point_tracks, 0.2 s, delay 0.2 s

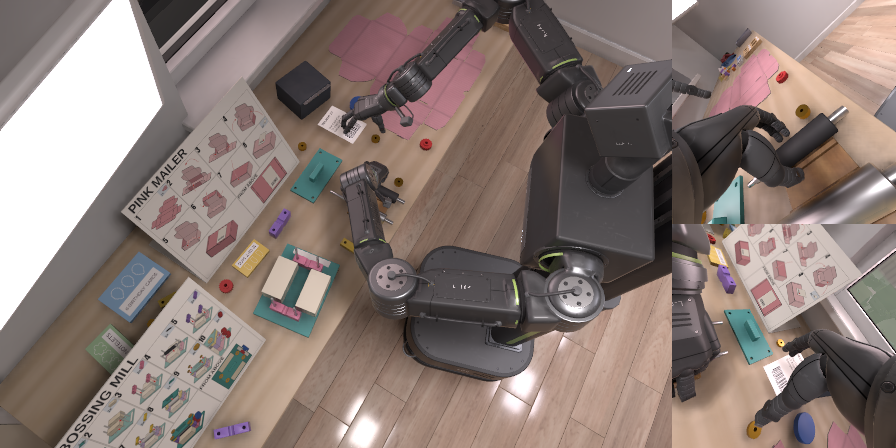R 73 -247 1239, -2 39 92, -100 -4 0, 81, tips 13 -10 104, 20 87 105, 5 89 105, -8 34 55, -18 33 50. L 107 -101 1286, -2 39 92, -49 80 -35, 46, tips 13 -10 104, 20 -69 106, 6 -69 105, -8 -34 56, -18 -33 50. Base. Camera 1178, 2 -38 -92
0: (366.8, 99.3, 1.129)
1: (382.4, 129.0, 1.240)
2: (343.9, 127.5, 1.239)
3: (0.013, -0.010, 0.104)
4: (0.020, 0.087, 0.105)
5: (0.005, 0.089, 0.105)
6: (-0.008, 0.034, 0.055)
7: (-0.018, 0.033, 0.050)
10: (379.3, 163.5, 1.176)
11: (368.9, 195.2, 1.275)
12: (380.2, 176.5, 1.298)
13: (0.013, -0.010, 0.104)
14: (0.020, -0.069, 0.106)
15: (0.006, -0.069, 0.105)
16: (-0.008, -0.034, 0.056)
17: (-0.018, -0.033, 0.050)
base: (0.000, 0.000, 0.000)

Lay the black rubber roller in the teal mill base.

4: (0.020, 0.088, 0.105)
6: (-0.008, 0.033, 0.055)
10: (379.4, 164.1, 1.178)
11: (369.5, 194.7, 1.278)
12: (379.6, 177.9, 1.299)
13: (0.013, -0.015, 0.104)
14: (0.020, -0.065, 0.106)
15: (0.006, -0.065, 0.105)
16: (-0.009, -0.034, 0.056)
17: (-0.018, -0.033, 0.051)
base: (0.000, 0.000, -0.001)
